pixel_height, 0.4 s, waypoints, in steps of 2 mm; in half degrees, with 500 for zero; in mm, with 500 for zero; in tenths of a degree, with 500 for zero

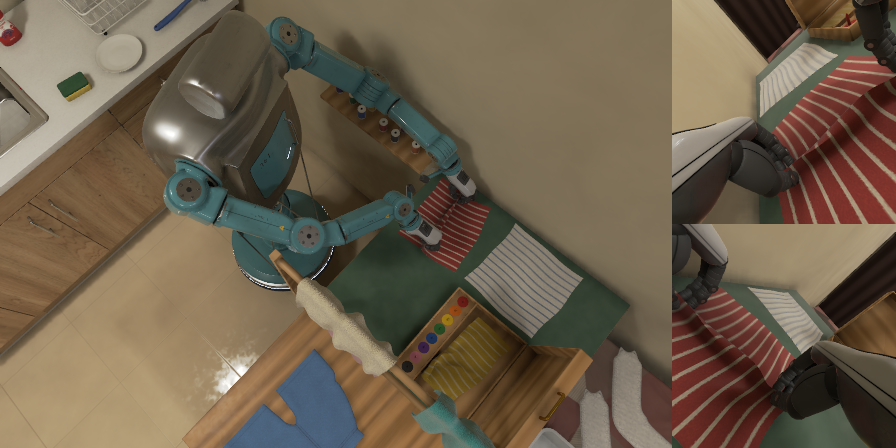R 202 1393 457, 1 100 -1, 85 -1 -52, 0, tips 16 42 123, 21 55 125, 4 56 125. L 316 1409 610, -1 100 1, -83 -1 55, 6, tips 15 -38 124, 21 -59 125, 4 -59 125. Base. Camera 2226, -5 94 35, 100 6 0

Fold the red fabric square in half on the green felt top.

R425241417500500500501t501511496i500493497m500496498 L457197408500500500494t501486495i500508497m500504498 B500500500
